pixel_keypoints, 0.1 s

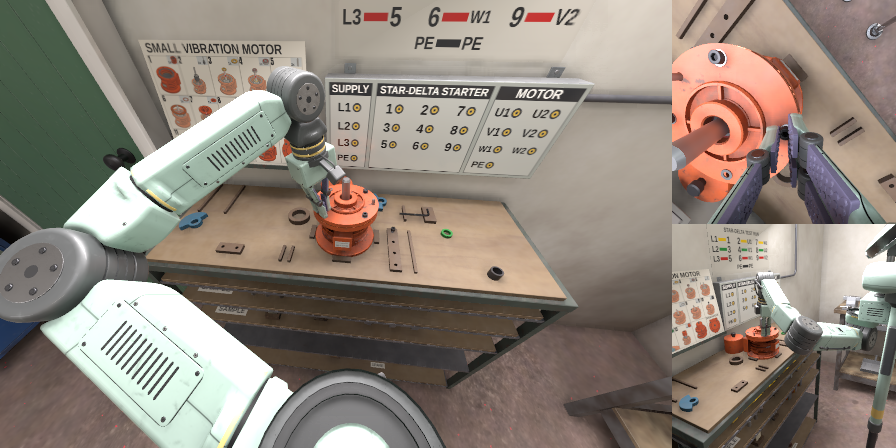R -31 -42 532, 13 64 75, -74 57 -36, 8. Base. Head 9 43. Camera 495, 0 -73 -68

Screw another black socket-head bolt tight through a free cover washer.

R476406498489469491482474504
